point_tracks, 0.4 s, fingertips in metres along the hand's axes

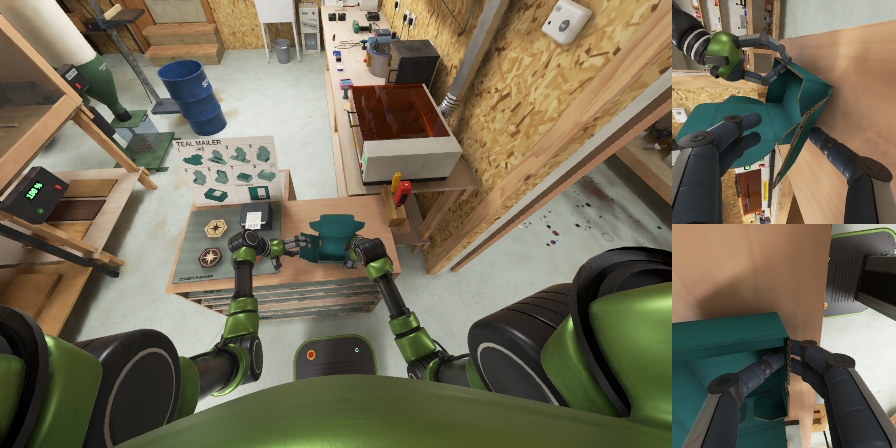R 46 149 898, -25 55 80, 7 83 -55, 0, tips 0 -6 143, 12 7 146, -12 7 146. L -120 91 881, 92 -3 38, -31 52 79, 51, tips 0 36 145, 12 -33 146, -12 -33 146. Base. Camera 1761, 0 -53 -85
0: (356.1, 246.2, 0.802)
1: (346.3, 257.9, 0.903)
2: (346.7, 262.5, 0.892)
3 thumb: (0.000, -0.006, 0.143)
4 index: (0.012, 0.007, 0.146)
5 middle: (-0.012, 0.007, 0.146)
10: (273.2, 248.3, 0.836)
11: (302.8, 249.9, 0.910)
12: (306.4, 241.9, 0.853)
13 thumb: (0.000, 0.036, 0.145)
14 index: (0.012, -0.033, 0.146)
15 middle: (-0.012, -0.033, 0.146)
base: (0.000, 0.000, 0.000)

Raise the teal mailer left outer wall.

0: (356.2, 246.6, 0.806)
1: (346.3, 258.3, 0.907)
2: (346.7, 262.9, 0.896)
3 thumb: (0.000, 0.013, 0.132)
4 index: (0.012, -0.013, 0.136)
5 middle: (-0.012, -0.012, 0.136)
10: (273.2, 248.2, 0.837)
11: (302.5, 250.4, 0.915)
12: (306.7, 241.2, 0.849)
13 thumb: (0.000, 0.041, 0.146)
14 index: (0.012, -0.038, 0.147)
15 middle: (-0.012, -0.038, 0.147)
